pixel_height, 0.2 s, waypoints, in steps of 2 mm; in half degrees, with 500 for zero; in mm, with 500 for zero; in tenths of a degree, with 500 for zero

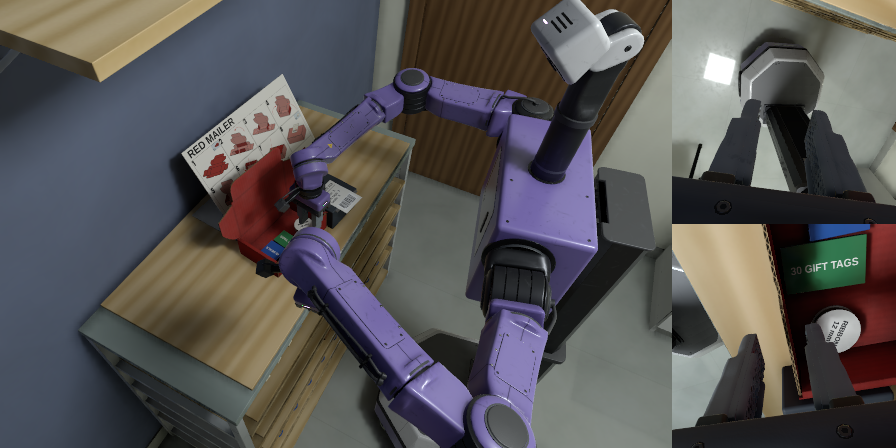R -49 956 795, -1 100 1, -81 -1 59, 34. L -9 774 456, 9 97 24, 35 -26 90, 36. Base. Camera 1927, 2 77 64, 100 -2 0

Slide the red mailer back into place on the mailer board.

R310222485499500501500 L322297576499500499500 B500500500
